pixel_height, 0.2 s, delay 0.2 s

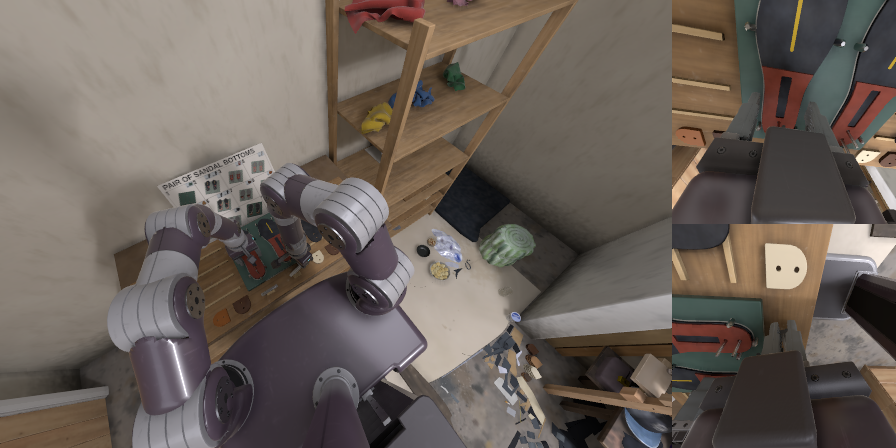R -127 849 319, 0 100 1, 75 0 -67, 11. L -340 848 343, -1 100 -1, 84 1 55, 65. Base. Camera 911, 1 86 51, 100 -1 0

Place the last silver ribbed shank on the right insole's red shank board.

R294248068499418500489 L255260113500566500457 B500500500
